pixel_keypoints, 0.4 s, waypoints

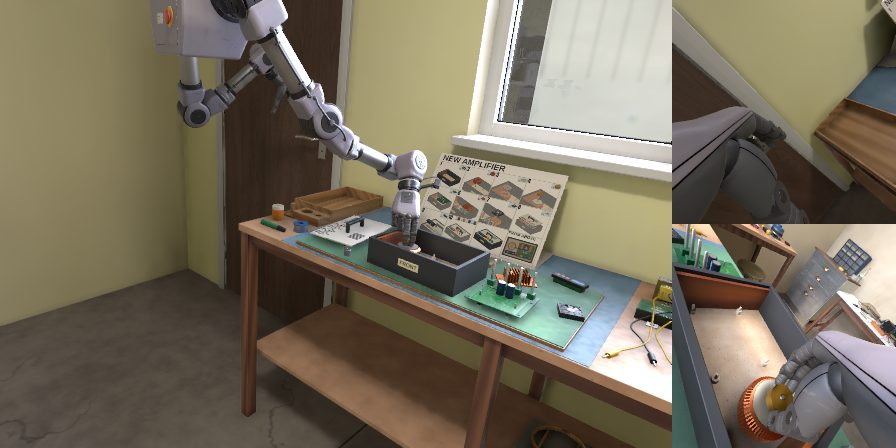R 208 44 1329, -6 94 33, -16 31 -94, 27, tips 13 25 124, 22 67 125, 5 66 125, -12 43 56, -28 40 51. L -185 -430 1773, -7 94 32, -83 13 -55, 96, tips 15 12 123, 26 -105 124, 5 -106 125, -16 -106 122, -40 -102 103. Base. Camera 536, 7 -94 -32

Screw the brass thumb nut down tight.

R577461500567516501577527499t500498500i500502500m500503500r500499501l500500500 L452281500t500500500i500500500m500500500 B500500500
